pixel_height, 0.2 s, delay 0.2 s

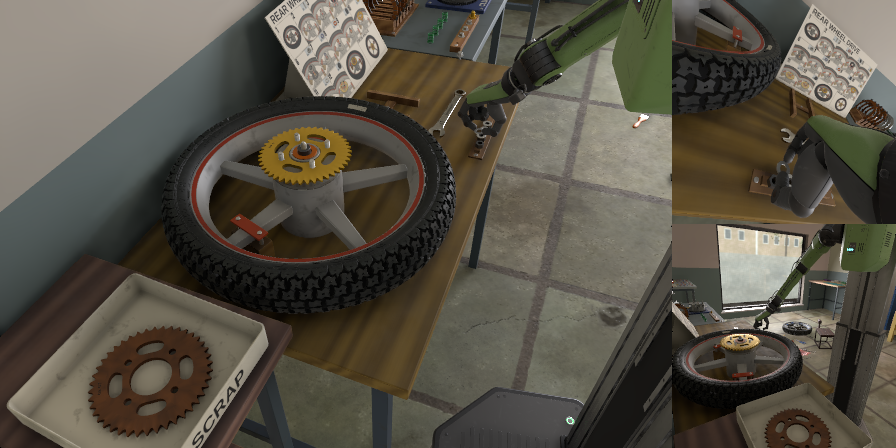R 278 725 1015, 2 100 0, -74 1 67, 7, tips 18 31 107, 18 61 108, 6 45 64, -10 42 57. Base. Camera 777, -4 70 71, 100 6 0

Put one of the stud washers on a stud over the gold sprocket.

R457120108500498503493t500503498i501496498m500500500r500499501 B500500500
